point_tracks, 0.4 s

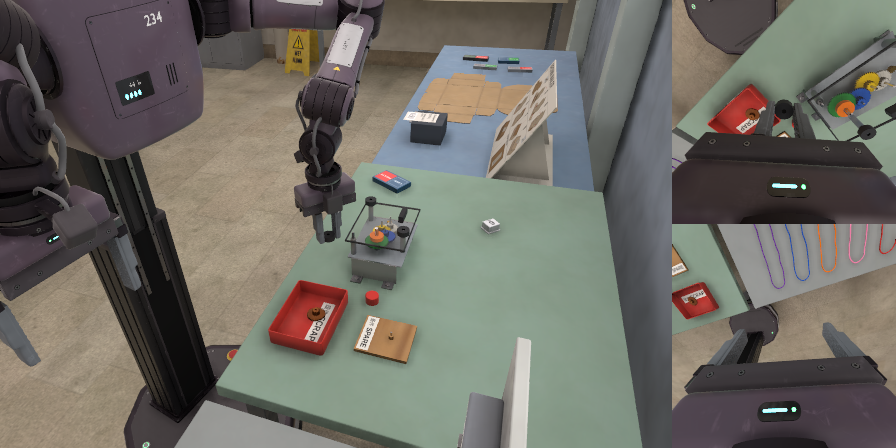R -264 92 502, 5 81 58, -53 51 -68, 110. L -16 21 990, 6 82 57, 90 -29 33, 25. Base. Camera 711, -5 -82 -58
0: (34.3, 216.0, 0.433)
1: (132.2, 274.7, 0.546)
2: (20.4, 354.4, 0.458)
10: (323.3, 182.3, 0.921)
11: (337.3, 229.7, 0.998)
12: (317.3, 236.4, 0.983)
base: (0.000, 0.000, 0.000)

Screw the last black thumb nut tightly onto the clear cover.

0: (34.4, 216.4, 0.433)
1: (132.3, 275.1, 0.546)
2: (20.5, 354.8, 0.458)
10: (343.7, 166.5, 0.927)
11: (348.2, 215.4, 1.003)
12: (343.3, 220.3, 0.989)
